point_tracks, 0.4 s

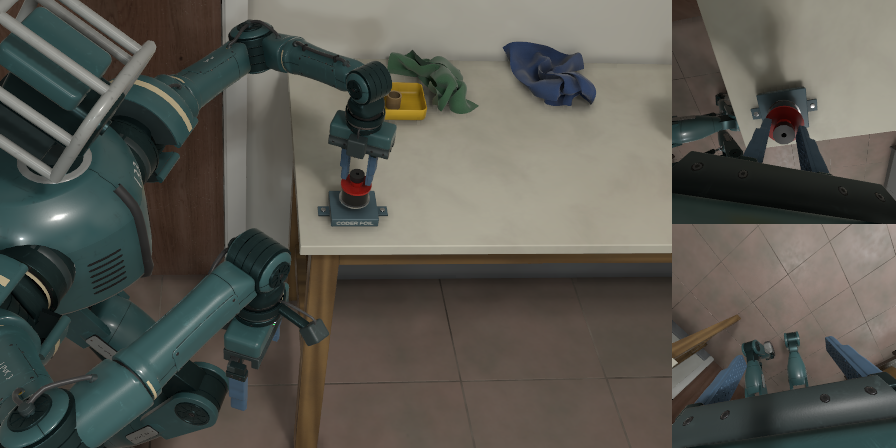R -107 190 1211, -8 70 71, -30 66 -69, 110. L 39 -91 1665, -8 70 71, 95 27 -16, 35. Base. Camera 1205, 8 -70 -71
0: (256.4, 307.5, 1.126)
1: (272.1, 328.7, 1.255)
2: (236.7, 403.1, 1.166)
10: (362.9, 122.8, 1.580)
11: (370.7, 177.4, 1.660)
12: (342.1, 169.6, 1.669)
base: (0.000, 0.000, 0.000)

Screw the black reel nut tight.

0: (256.5, 307.7, 1.126)
1: (272.1, 328.9, 1.256)
2: (236.7, 403.3, 1.166)
10: (363.0, 123.3, 1.580)
11: (366.1, 173.1, 1.669)
12: (346.5, 174.8, 1.662)
